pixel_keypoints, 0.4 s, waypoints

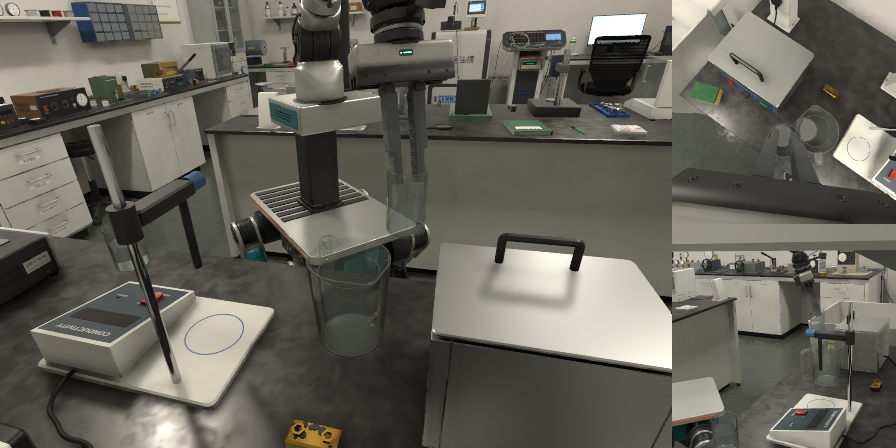R 98 -68 529, 10 98 18, -98 13 -15, 20. Camera 433, -5 -89 -45

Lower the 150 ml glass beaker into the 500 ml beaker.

R505288432528432431494436436
